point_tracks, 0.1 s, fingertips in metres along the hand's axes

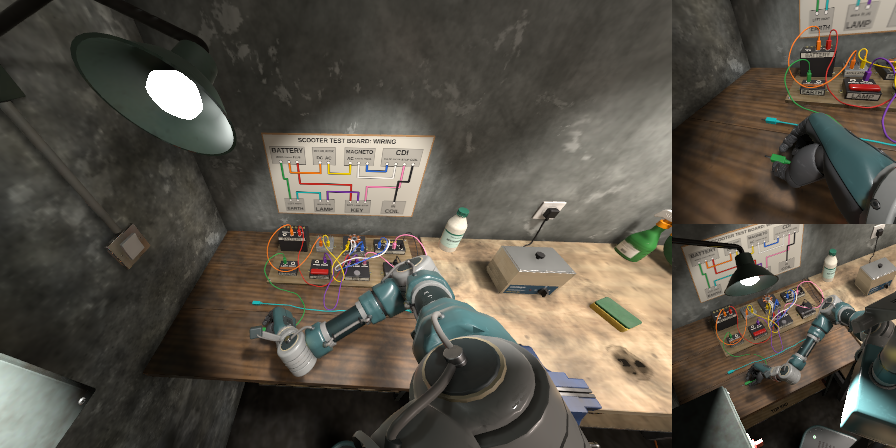R -220 317 686, -67 52 53, 8 -66 74, 7, tips 15 31 124, 15 63 125, 6 43 74, -10 40 66, -22 39 60. Base. Camera 719, 0 -75 -66
0: (284.4, 314.7, 0.622)
1: (261.6, 331.1, 0.676)
2: (264.4, 322.2, 0.696)
3 thumb: (0.015, 0.031, 0.124)
4 index: (0.015, 0.063, 0.125)
5 middle: (0.006, 0.043, 0.074)
6 ring: (-0.010, 0.040, 0.066)
7 little: (-0.022, 0.039, 0.060)
base: (0.000, 0.000, 0.000)

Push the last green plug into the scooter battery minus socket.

0: (284.8, 316.2, 0.630)
1: (262.2, 332.3, 0.684)
2: (265.0, 323.3, 0.705)
3 thumb: (0.015, 0.030, 0.125)
4 index: (0.014, 0.063, 0.126)
7 little: (-0.021, 0.039, 0.060)
